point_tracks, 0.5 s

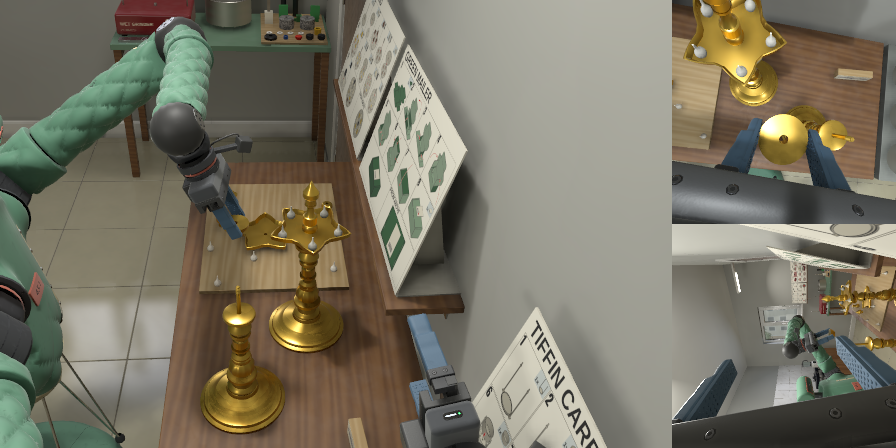R 94 152 733, -19 -64 74, 9 74 67, 110. L -182 -3 1203, 38 74 56, 2 60 -80, 48. Camera 1087, 5 -80 -59
0: (454.7, 457.5, 0.645)
1: (418.9, 322.2, 0.690)
2: (419.5, 392.7, 0.777)
10: (202.7, 170.1, 1.136)
11: (233.1, 232.9, 1.176)
12: (236.9, 210.7, 1.230)

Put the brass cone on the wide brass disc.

0: (455.0, 457.8, 0.644)
1: (419.1, 322.4, 0.690)
2: (419.8, 393.0, 0.777)
10: (201.4, 209.6, 1.062)
11: (233.8, 273.7, 1.105)
12: (237.9, 251.8, 1.152)
